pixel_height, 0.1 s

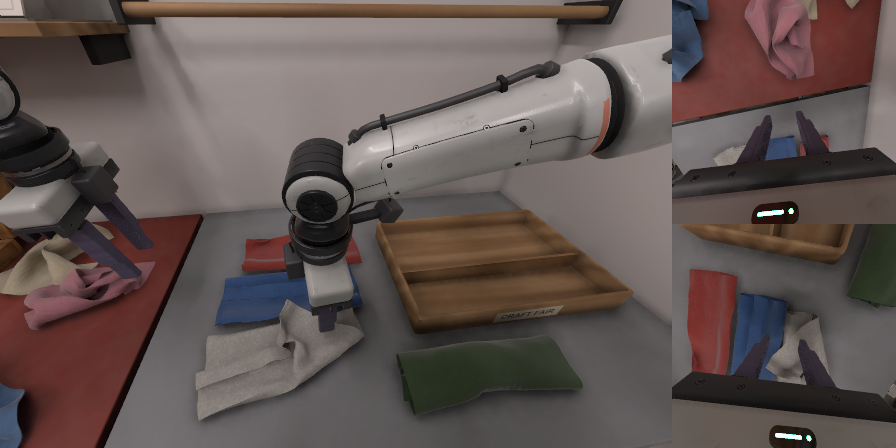R -22 369 268, -3 98 19, 22 19 -96, 54. L -319 296 308, 4 98 18, -13 -17 98, 46. Base. Camera 413, 0 60 80, 100 0 0

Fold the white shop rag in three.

R319301054497485497499 L135255117500500500500
